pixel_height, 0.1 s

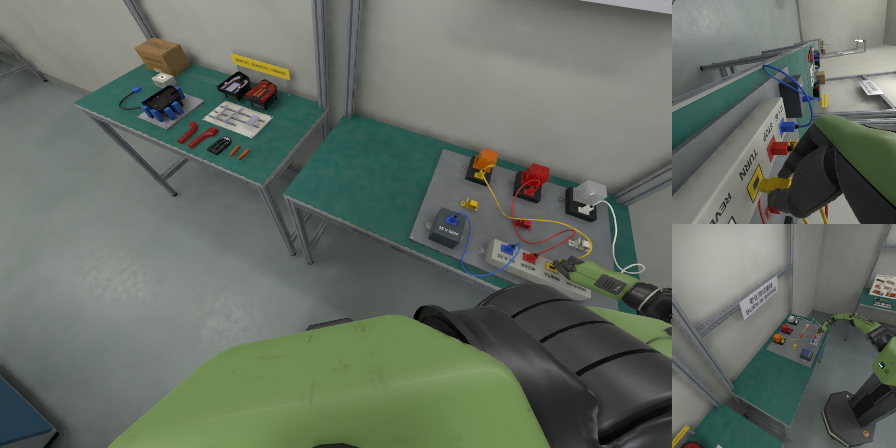R 654 619 212, 24 70 68, -92 -5 38, 5, tips 17 33 125, 15 62 126, 7 45 63, -10 43 56. Base. Camera 695, 0 87 49, 100 0 0

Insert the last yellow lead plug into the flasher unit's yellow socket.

R561265072500500499495t500509498i501491498m500500500r500499501 B500500500
